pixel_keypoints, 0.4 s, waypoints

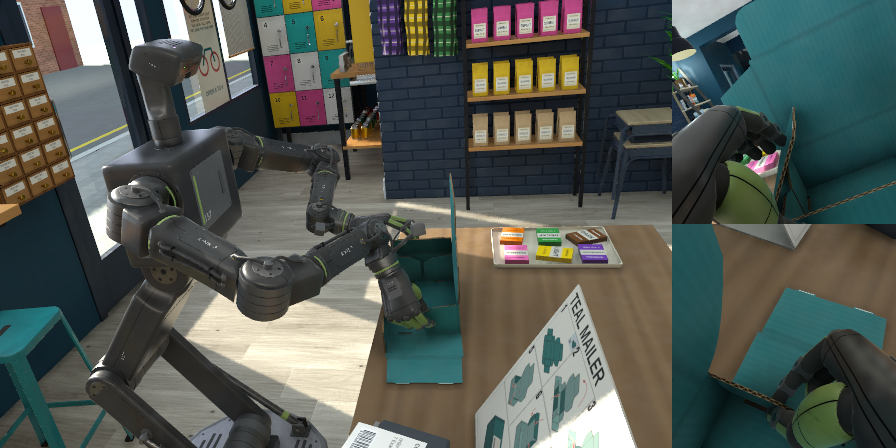R 199 208 1143, 62 61 50, -3 66 -75, 0, tips 16 38 123, 18 49 121, 6 45 62, -11 43 56, -22 41 51. L 156 65 1324, 67 74 -3, -69 64 32, 79, tips 16 1 125, 21 -93 125, 4 -93 125, -13 -94 122, -27 -95 107. Base. Camera 1523, -12 -91 -40

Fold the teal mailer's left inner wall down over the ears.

R562607506591647506592658506t503530486i503480489m500500501r500500500l500500500 L540484482551557498582534489t501499500i501500500m500501500r500500500l500500500 B500500500
